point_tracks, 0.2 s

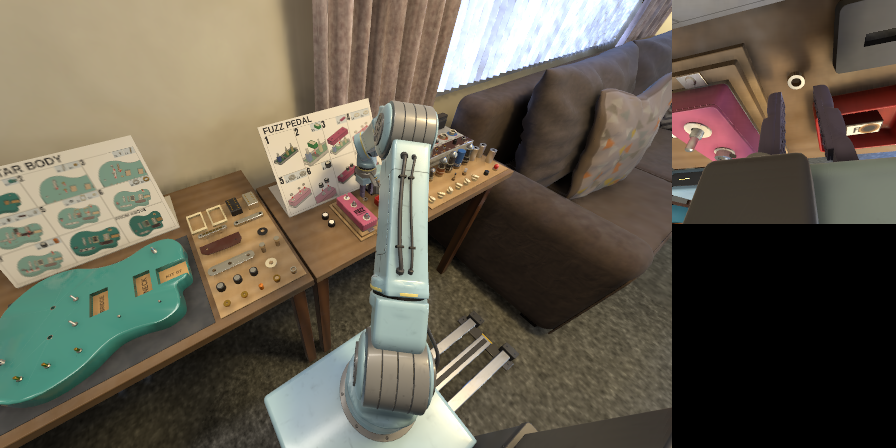R 98 -110 938, 0 69 73, 84 -39 38, 24. Camera 1449, 0 -68 -73
0: (365.5, 163.6, 0.851)
1: (357.5, 194.3, 0.930)
2: (367.4, 190.0, 0.946)

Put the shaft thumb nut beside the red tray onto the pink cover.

0: (365.2, 166.1, 0.857)
1: (357.3, 196.4, 0.936)
2: (367.2, 192.1, 0.952)
